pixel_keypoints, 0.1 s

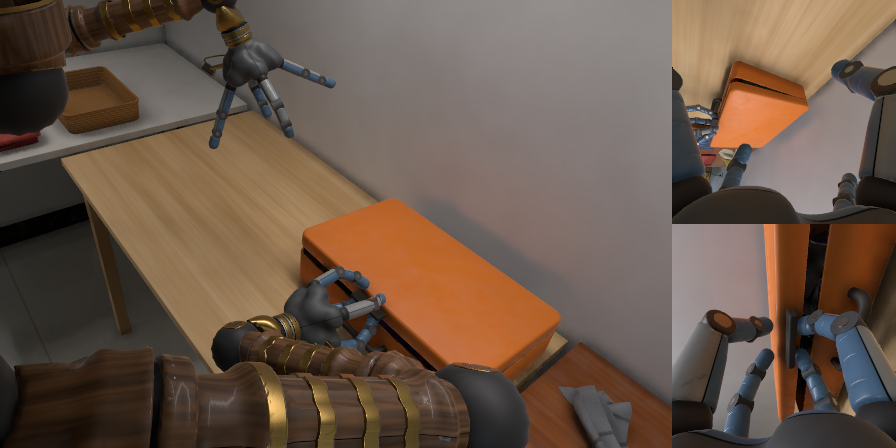R 57 150 996, 75 -16 65, -61 23 76, 45, tips 0 -32 179, 32 0 179, 0 32 179, -33 0 179. L -132 -231 1153, 34 77 54, -37 -41 83, 150, tips 0 85 179, 146 0 158, 0 -85 179, -146 0 157. Base. Camera 850, 8 -79 -61

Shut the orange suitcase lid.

R481641501539612503519618498t500501500i500499500m499499500r500500500 L417268500430331498451357503t500500500i500500500m500500500r501500500 B500500500
